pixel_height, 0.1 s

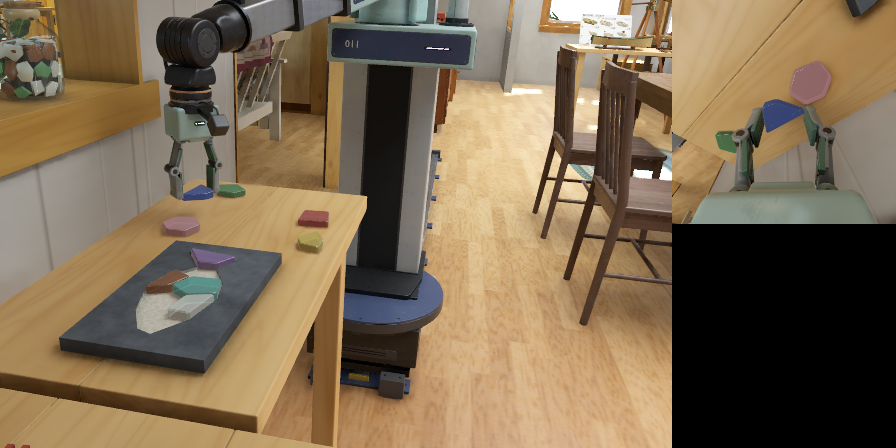R -219 299 917, 0 100 0, -77 0 -63, 51. Camera 357, 1 36 93, 100 -4 0

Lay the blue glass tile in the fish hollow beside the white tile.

R188195063500530500488
